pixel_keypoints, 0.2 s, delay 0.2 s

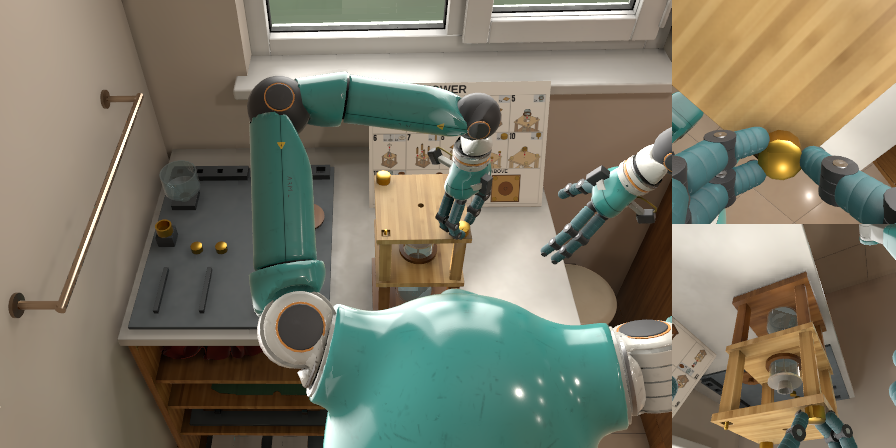R 385 -4 1124, -48 44 76, -35 70 -62, 126, tips 0 -75 146, 12 74 147, -12 74 147. L 226 -2 1164, 5 69 72, 74 -51 43, 19, tips 0 18 145, 12 -17 146, -12 -18 147. Base. Camera 1971, -4 -68 -74

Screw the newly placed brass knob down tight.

R777445501727452501715541500 L633422500633499491619496508t500487495i500509497m500512496 B500500500
